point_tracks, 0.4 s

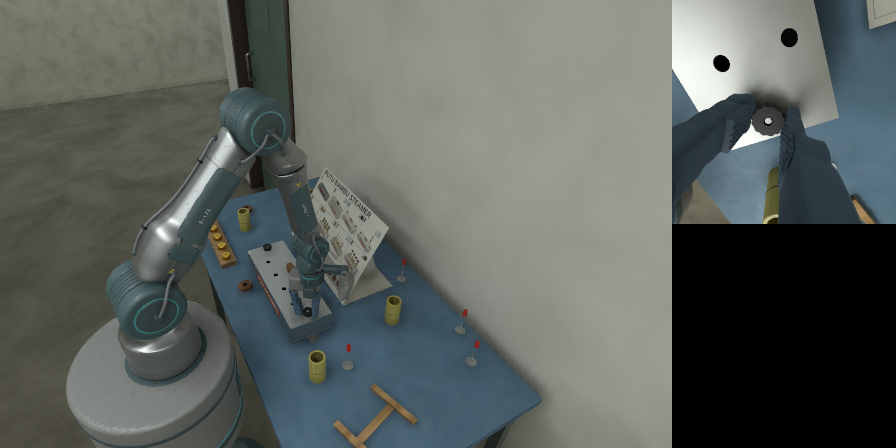R -67 253 1201, -1 80 60, 99 9 -10, 29. Base. Camera 1009, 1 -80 -60
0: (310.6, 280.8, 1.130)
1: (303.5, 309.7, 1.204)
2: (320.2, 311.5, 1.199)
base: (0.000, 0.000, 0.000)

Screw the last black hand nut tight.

0: (310.5, 280.8, 1.130)
1: (301.6, 309.5, 1.205)
2: (321.8, 311.8, 1.198)
